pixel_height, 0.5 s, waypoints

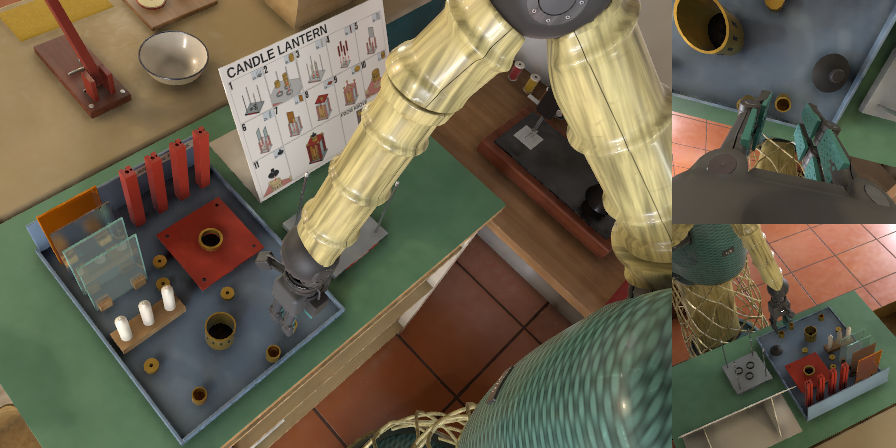R 89 971 398, 0 100 0, 73 0 68, 42. Base. Camera 1056, 14 85 51, 99 -17 0

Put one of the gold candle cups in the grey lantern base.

R290322033500499500500 B500500500
